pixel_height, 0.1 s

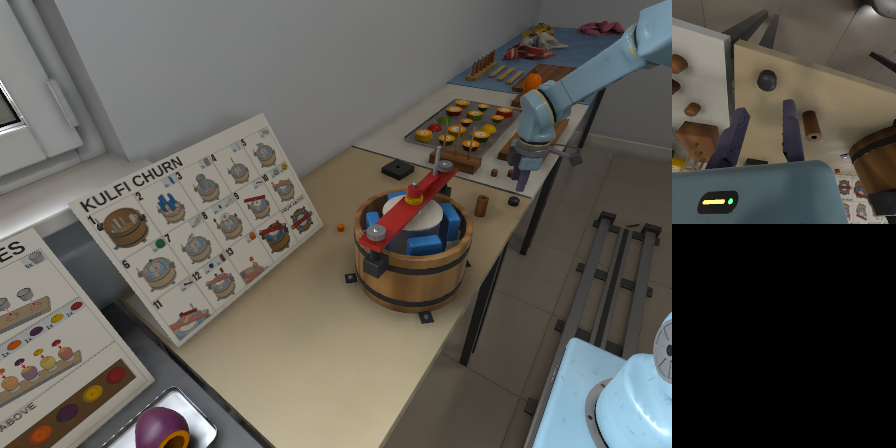R 416 493 742, -1 100 0, -15 -1 -99, 41. Base. Camera 564, -4 62 78, 100 6 0

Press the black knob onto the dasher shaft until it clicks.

R520184067501499499500 B500500500
